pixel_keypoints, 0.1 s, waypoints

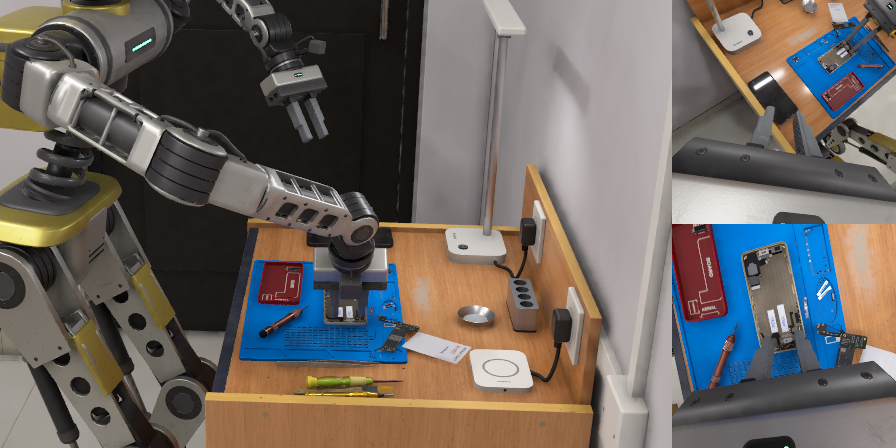R 19 133 1760, -2 67 74, 100 1 2, 30. L -41 -167 2053, 38 92 -12, -75 23 -62, 28. Base. Camera 825, 3 -92 -38

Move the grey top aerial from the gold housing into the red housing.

R514557502495630502527630502 L452275500467367500487359500
